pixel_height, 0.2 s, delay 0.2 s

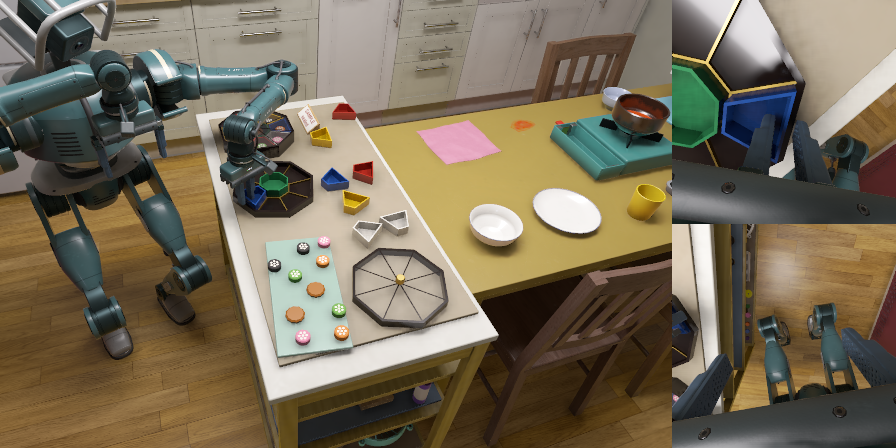R -393 684 872, 0 100 0, -78 0 -62, 110. L -189 890 1002, 0 100 0, -67 0 -74, 20. Base. Camera 937, 4 70 72, 100 -5 0

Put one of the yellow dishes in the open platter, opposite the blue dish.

R135160254 L245191064 B500500500
